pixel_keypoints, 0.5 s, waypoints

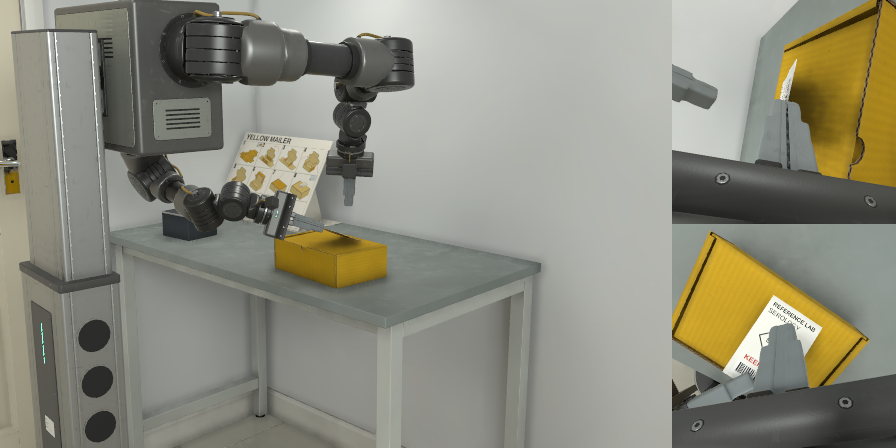R 31 -58 1929, -3 90 44, 100 6 -6, 0. L -42 7 1889, 94 29 19, -29 96 -4, 0. Base. Camera 525, 0 -98 -21

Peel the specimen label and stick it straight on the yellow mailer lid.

R513395500507463500518464499 L432496500479522500481514500 B500500500
